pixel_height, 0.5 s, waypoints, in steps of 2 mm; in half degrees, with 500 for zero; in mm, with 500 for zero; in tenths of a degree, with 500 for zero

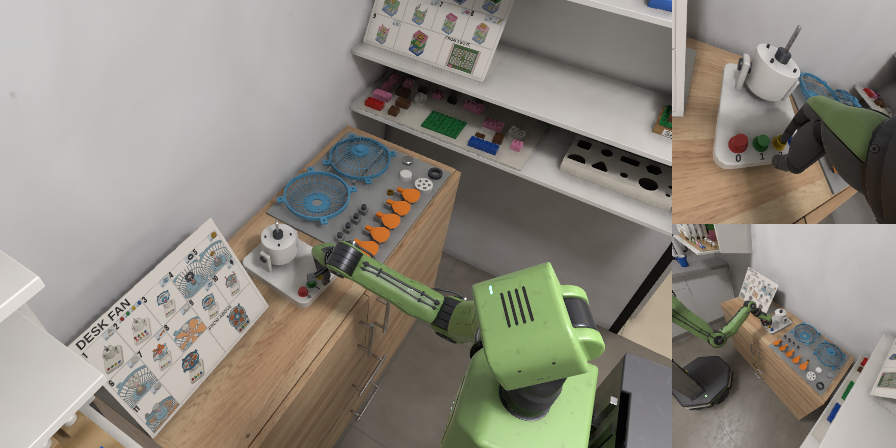R -28 1181 879, -3 100 3, -35 -4 94, 14, tips 15 26 124, 15 66 125, 6 43 74, -10 40 65. Base. Camera 2041, 1 74 67, 100 -1 0

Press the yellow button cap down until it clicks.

R322279420497500497503t500500500i501505501m500500500r500500500 B500500500
